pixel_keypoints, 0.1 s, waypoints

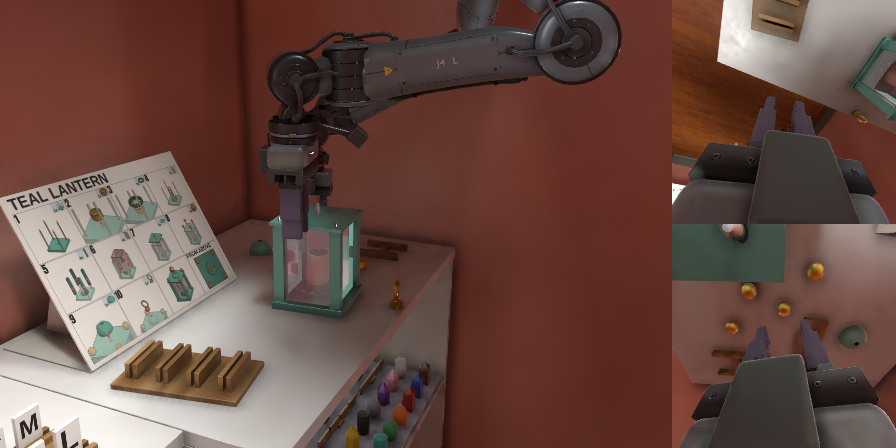R -56 3 1406, 0 95 30, -99 -4 12, 42. L -58 4 926, 0 95 30, 19 -29 94, 24. Base. Camera 522, 0 -96 -30

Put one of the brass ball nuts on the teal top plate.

R473443509487523510459522508 L457378500462496500455510500 B500500500
